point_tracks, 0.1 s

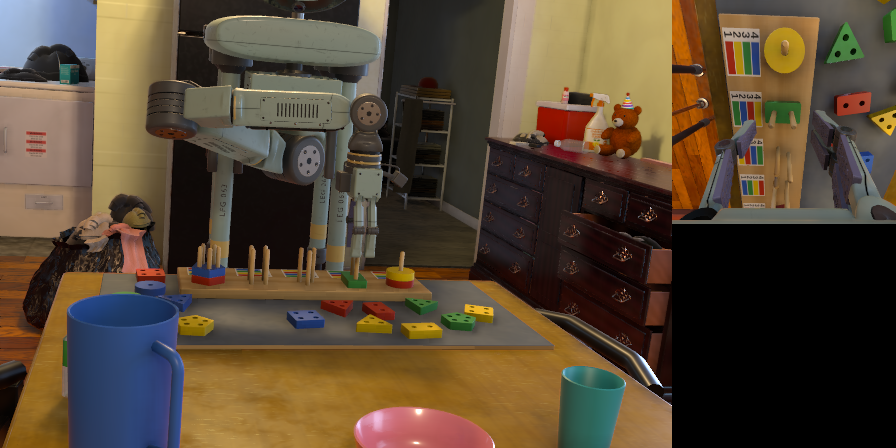R 39 37 1559, -8 98 19, 24 21 -95, 70. Base. Camera 451, 8 -98 -20
0: (361.2, 179.7, 1.536)
1: (349.5, 237.5, 1.602)
2: (362.4, 248.6, 1.517)
base: (0.000, 0.000, 0.000)

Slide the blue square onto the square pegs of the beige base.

0: (356.6, 162.0, 1.497)
1: (344.3, 222.2, 1.560)
2: (357.2, 232.2, 1.482)
